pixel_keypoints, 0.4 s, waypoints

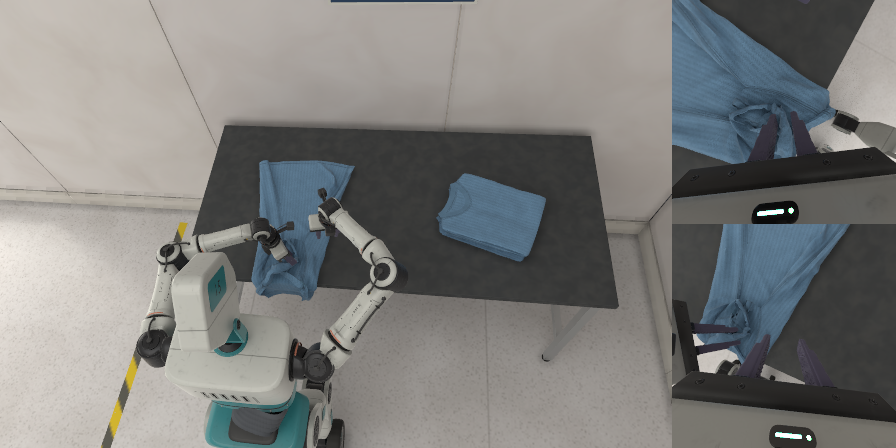R -31 35 1818, -5 30 95, 99 -12 9, 51. L -167 127 1903, 31 43 85, 47 71 -53, 26. Base. Camera 2553, -9 -51 -86

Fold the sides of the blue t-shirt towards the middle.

R492498500 L440526489457555488450537491 B500500500
